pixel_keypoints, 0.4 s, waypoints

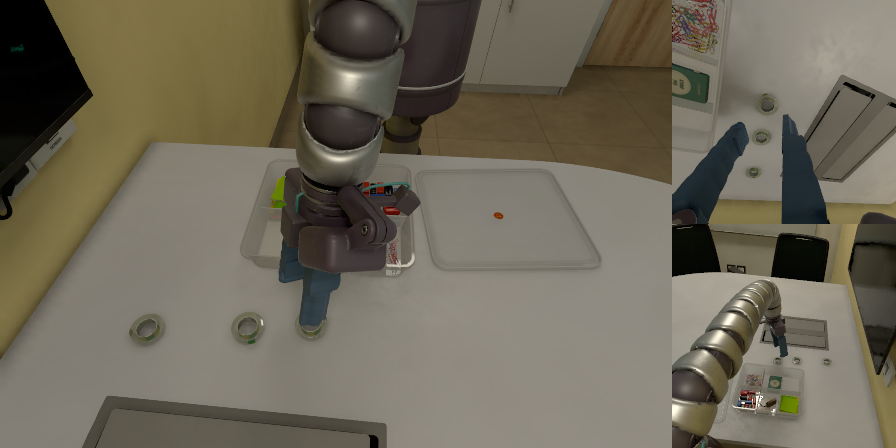R -33 116 523, -14 79 60, 43 59 -68, 62. Camera 550, -1 -68 -73

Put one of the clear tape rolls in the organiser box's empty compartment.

R487532510464601509488668510
